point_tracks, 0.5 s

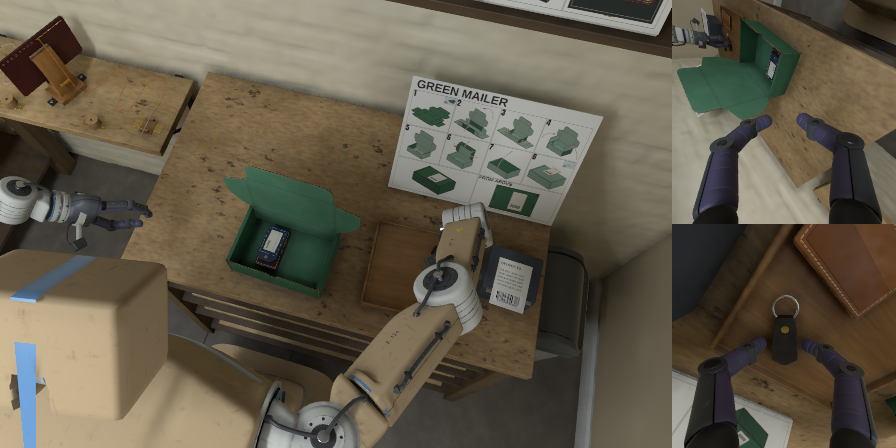R 260 81 1263, -5 28 96, -91 38 -16, 41, tips 0 -29 146, 0 28 146. L -414 -12 1110, 73 13 67, -66 42 63, 28, tips 0 23 146, 0 -22 147. Base. Camera 2073, 0 -40 -92
0: (456.6, 244.3, 1.148)
1: (453.9, 251.6, 1.268)
2: (431.6, 261.4, 1.258)
3: (0.000, -0.029, 0.146)
4: (0.000, 0.028, 0.146)
10: (80.0, 208.9, 1.029)
11: (135.1, 222.1, 1.125)
12: (144.6, 212.4, 1.095)
13: (0.000, 0.023, 0.146)
14: (0.000, -0.022, 0.147)
base: (0.000, 0.000, 0.000)

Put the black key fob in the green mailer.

0: (456.1, 244.8, 1.150)
1: (450.3, 253.4, 1.269)
2: (434.1, 260.5, 1.262)
3: (0.000, -0.020, 0.146)
4: (0.000, 0.020, 0.146)
10: (80.1, 208.8, 1.029)
11: (135.1, 222.1, 1.125)
12: (144.7, 212.3, 1.095)
